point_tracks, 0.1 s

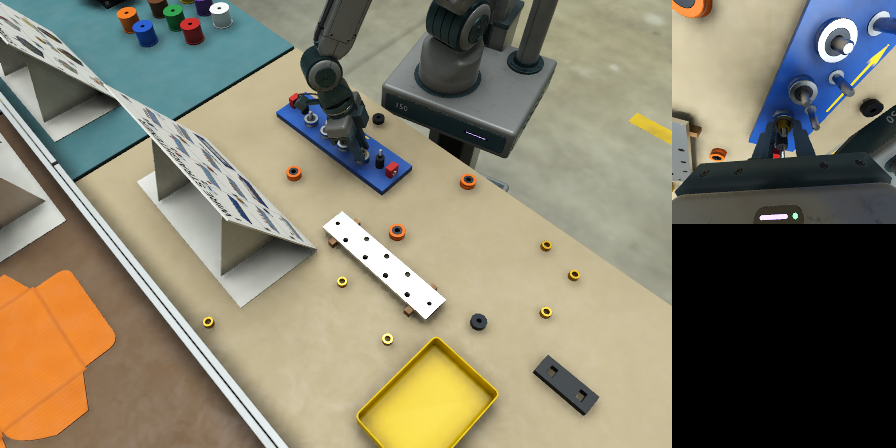R 56 -164 1105, 38 59 71, 28 -81 52, 24. Base. Camera 883, -4 -55 -83
0: (340.2, 108.5, 1.019)
1: (357.6, 156.6, 1.093)
2: (362.6, 142.0, 1.116)
base: (0.000, 0.000, 0.000)

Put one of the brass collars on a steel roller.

0: (340.2, 106.0, 1.013)
1: (357.3, 156.1, 1.085)
2: (363.3, 138.5, 1.113)
